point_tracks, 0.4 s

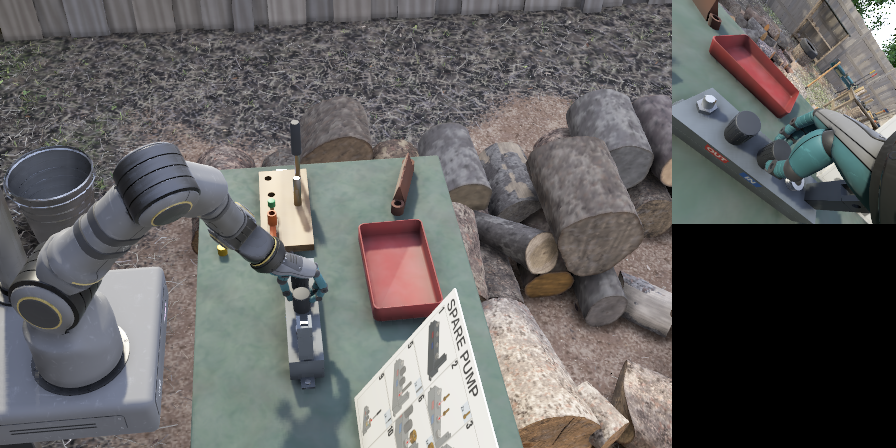R -62 127 1489, 0 73 69, 100 -3 3, 25, tips 13 20 104, 20 57 105, 5 58 105. Base. Camera 1194, -1 -73 -68
0: (298.1, 246.5, 1.407)
1: (287.8, 294.6, 1.488)
2: (313.0, 293.7, 1.490)
3: (0.013, 0.020, 0.104)
4: (0.020, 0.057, 0.105)
5: (0.005, 0.058, 0.105)
base: (0.000, 0.000, 0.000)

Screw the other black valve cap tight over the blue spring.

0: (297.8, 246.0, 1.407)
1: (294.9, 289.1, 1.497)
2: (305.4, 298.6, 1.481)
3: (0.014, 0.040, 0.098)
4: (0.019, 0.049, 0.103)
5: (0.005, 0.049, 0.101)
